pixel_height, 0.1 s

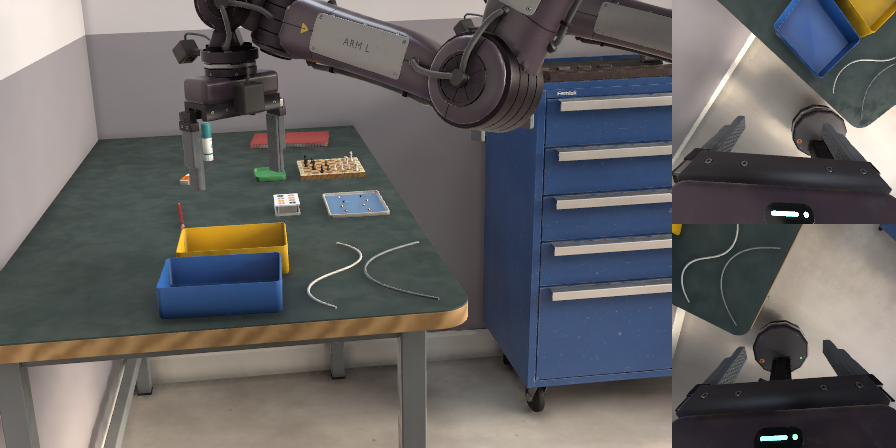R 249 269 1308, 0 100 0, 75 0 66, 110. L -132 261 1050, 0 100 0, 75 0 66, 110. Camera 505, -1 30 95, 100 4 0

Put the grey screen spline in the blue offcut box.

R502126235500500500500 L248171242502500505460
